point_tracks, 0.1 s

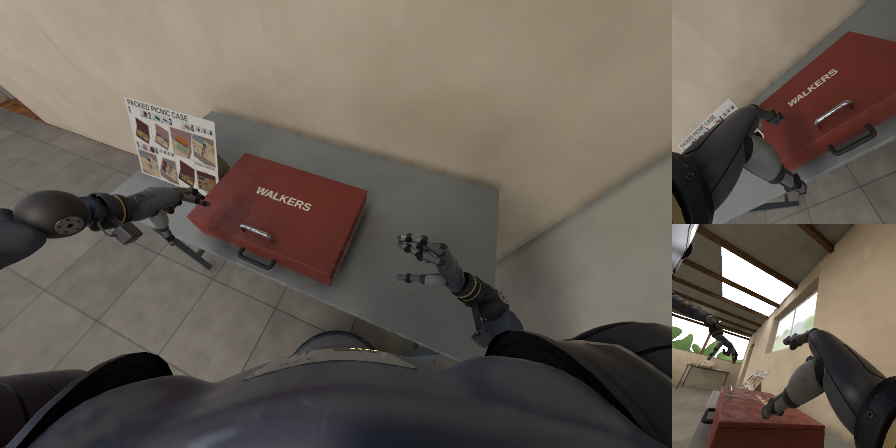R 151 85 509, -92 -13 37, -14 -78 -61, 96, tips 15 -12 123, 24 106 124, 6 106 125, -10 40 66, -21 39 60. L -364 -8 552, 4 45 89, -39 83 -40, 96, tips 15 12 123, 24 -106 124, 7 -106 125, -10 -41 66, -22 -39 60. Base. Head -3 58. Camera 726, 0 -53 -85
0: (460.9, 271.0, 0.465)
1: (400.3, 276.4, 0.545)
2: (402.6, 241.6, 0.474)
3: (0.015, -0.012, 0.123)
4: (0.024, 0.106, 0.124)
5: (0.006, 0.106, 0.125)
6: (-0.010, 0.040, 0.066)
7: (-0.021, 0.039, 0.060)
10: (149.7, 191.8, 0.445)
11: (171.3, 240.1, 0.528)
12: (202.3, 201.3, 0.575)
13: (0.015, 0.012, 0.123)
14: (0.024, -0.106, 0.124)
15: (0.007, -0.106, 0.125)
16: (-0.010, -0.041, 0.066)
17: (-0.022, -0.039, 0.060)
base: (0.000, 0.000, 0.000)
head: (-0.053, 1.013)

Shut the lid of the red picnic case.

0: (462.6, 271.2, 0.464)
1: (401.5, 276.6, 0.543)
2: (404.0, 241.6, 0.472)
6: (-0.010, 0.040, 0.065)
10: (145.8, 192.0, 0.444)
11: (168.0, 240.4, 0.527)
12: (199.3, 201.5, 0.574)
14: (0.024, -0.106, 0.125)
15: (0.006, -0.107, 0.125)
17: (-0.021, -0.039, 0.059)
head: (-0.053, 1.011)
